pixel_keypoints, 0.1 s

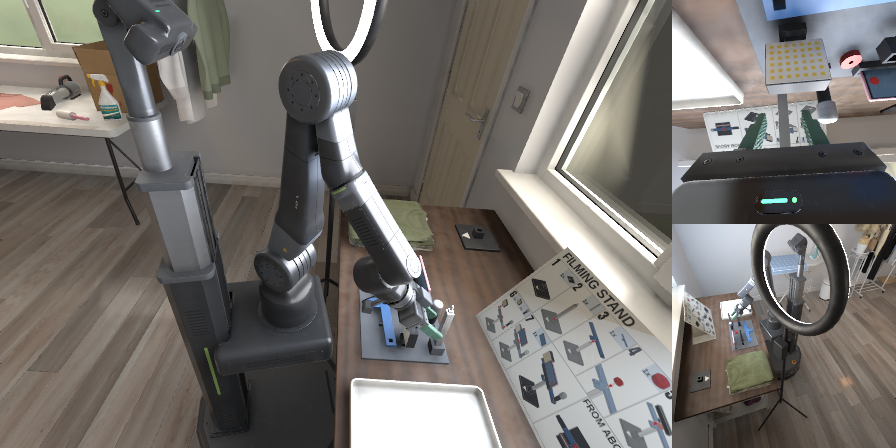R 233 240 775, 67 61 42, 3 -58 81, 50. Base. Camera 743, 6 -81 -59

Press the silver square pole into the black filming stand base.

R573617512604674512598637511 B500500500
